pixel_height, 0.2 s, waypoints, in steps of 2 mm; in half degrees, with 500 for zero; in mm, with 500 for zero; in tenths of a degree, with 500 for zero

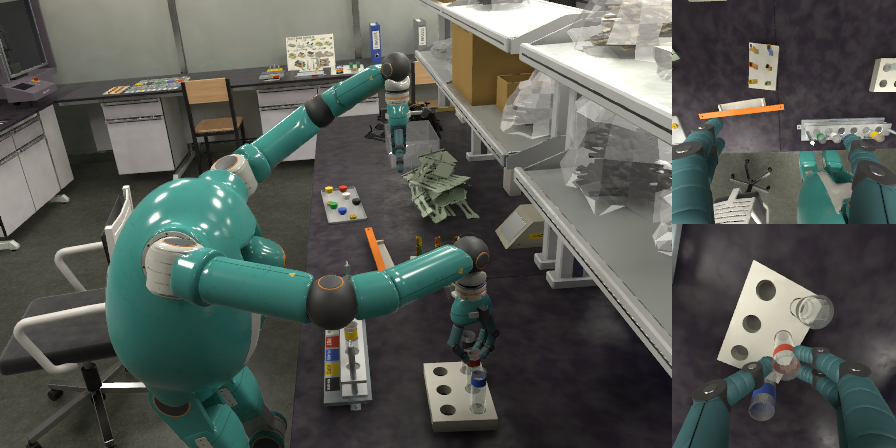R 221 779 1003, 4 100 0, 89 -3 46, 19, tips 0 -18 144, 12 18 146, -12 18 145. L 126 500 1481, 0 100 -1, -8 -1 -100, 126, tips 0 75 145, 12 -74 147, -12 -74 147. Base. Camera 1702, -3 42 91, 100 8 0

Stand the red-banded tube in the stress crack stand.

R471348467500500500485t500531483i500475489m500475489 L399157601 B500500500
